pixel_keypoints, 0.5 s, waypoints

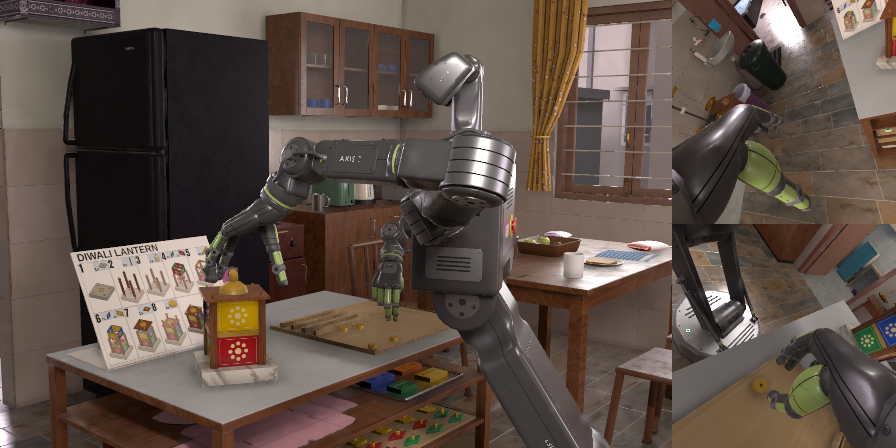R 152 238 2051, -1 99 12, -20 11 -97, 37, tips 15 21 124, 24 73 125, 6 73 125, -10 40 66, -22 39 59. L -144 87 1284, -1 99 13, 95 5 -31, 96, tips 15 12 123, 21 -106 124, 4 -106 125, -13 -107 122, -28 -104 102. Base. Camera 574, 1 -99 -12

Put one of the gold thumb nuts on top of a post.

R556600504557660506555671502t500500500i500500500m500500500r500500499l500500500 L413470500 B500500500
